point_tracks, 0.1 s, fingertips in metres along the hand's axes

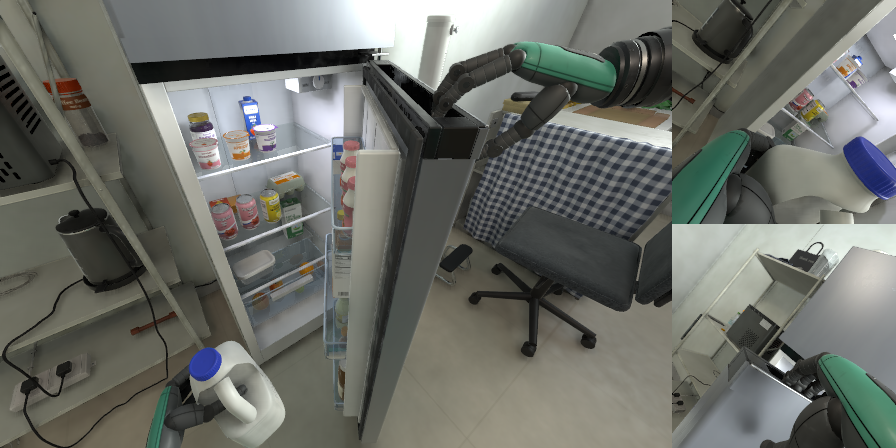R 151 -112 316, -63 49 60, -73 -63 -26, 56, tips 15 11 125, 21 82 126, 4 82 125, -13 84 122, -27 85 110. L -192 257 456, 69 -29 66, 72 31 -62, 61, tips 5 -5 123, 21 -80 125, 4 -82 126, -13 -86 121, -26 -90 109. Base. Head 0 24. Camera 609, 0 -79 -61
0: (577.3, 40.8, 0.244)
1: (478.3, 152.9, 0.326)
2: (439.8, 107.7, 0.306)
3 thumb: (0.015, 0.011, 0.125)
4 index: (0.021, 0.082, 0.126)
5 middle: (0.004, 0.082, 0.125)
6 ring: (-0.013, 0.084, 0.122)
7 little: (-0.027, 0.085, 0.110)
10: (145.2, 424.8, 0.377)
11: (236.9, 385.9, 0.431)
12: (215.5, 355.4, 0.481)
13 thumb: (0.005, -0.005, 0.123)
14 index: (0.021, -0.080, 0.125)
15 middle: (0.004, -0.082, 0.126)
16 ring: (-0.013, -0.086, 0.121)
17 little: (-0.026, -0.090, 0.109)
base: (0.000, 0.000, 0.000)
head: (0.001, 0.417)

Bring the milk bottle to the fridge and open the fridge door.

0: (616.1, 31.5, 0.246)
1: (514.1, 148.4, 0.327)
2: (474.8, 106.8, 0.308)
5 middle: (0.004, 0.083, 0.125)
6 ring: (-0.012, 0.081, 0.122)
10: (144.4, 424.8, 0.376)
11: (234.2, 382.5, 0.434)
12: (216.9, 357.8, 0.475)
13 thumb: (0.017, -0.050, 0.115)
14 index: (0.020, -0.055, 0.120)
15 middle: (0.005, -0.065, 0.121)
16 ring: (-0.013, -0.082, 0.121)
17 little: (-0.027, -0.088, 0.109)
